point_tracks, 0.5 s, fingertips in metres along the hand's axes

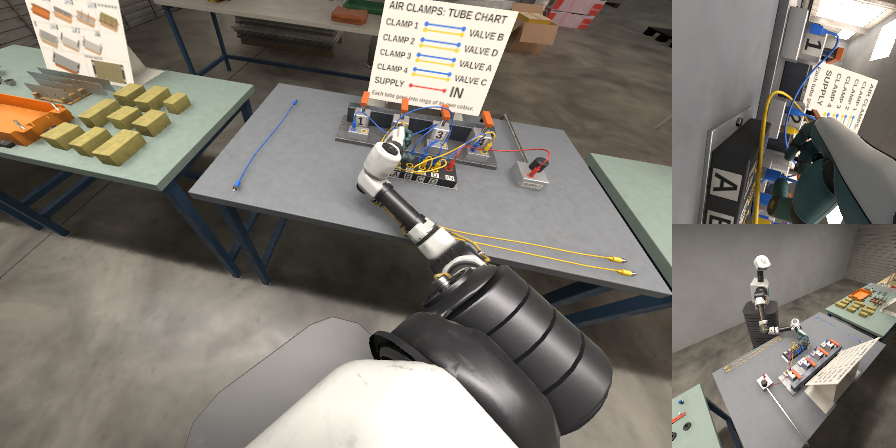R 236 -234 722, 82 2 58, -29 -85 44, 12, tips 17 28 107, 17 67 108, 7 43 74, -10 40 65, -22 40 59. Base. Camera 504, 6 -58 -82
0: (382.4, 142.0, 0.653)
1: (410.4, 154.1, 0.715)
2: (406.1, 147.1, 0.730)
3 thumb: (0.017, 0.028, 0.107)
4 index: (0.017, 0.067, 0.108)
5 middle: (0.007, 0.043, 0.074)
6 ring: (-0.010, 0.040, 0.065)
7 little: (-0.022, 0.040, 0.059)
base: (0.000, 0.000, 0.000)

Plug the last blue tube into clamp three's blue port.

0: (370.6, 106.3, 0.583)
1: (392.8, 132.1, 0.668)
2: (387.6, 125.7, 0.683)
3 thumb: (0.017, 0.027, 0.106)
4 index: (0.017, 0.066, 0.108)
6 ring: (-0.010, 0.041, 0.066)
7 little: (-0.022, 0.039, 0.059)
